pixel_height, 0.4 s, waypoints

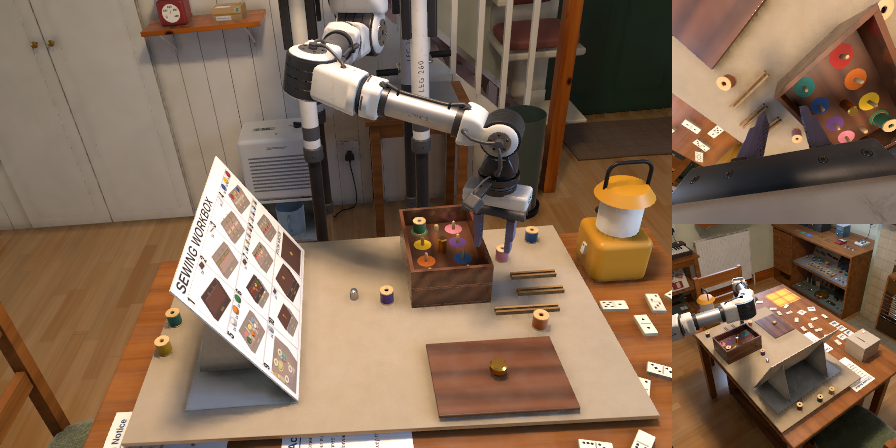R 237 638 847, 0 100 1, -88 0 48, 44. Base. Camera 789, -5 56 83, 100 9 0

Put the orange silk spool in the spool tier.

R531277120499500500500
